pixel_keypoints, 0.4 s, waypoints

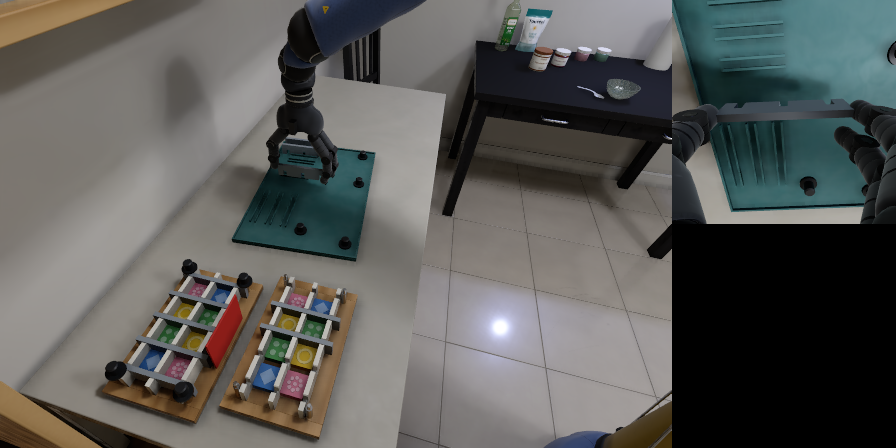R -87 -144 921, -3 71 70, 95 23 -19, 123, tips 0 -76 177, 15 73 178, -15 65 179. Base. Camera 623, 3 -71 -70

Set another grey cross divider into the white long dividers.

R467395360443453375495472371t500507501i500490501m500500500 B500500500
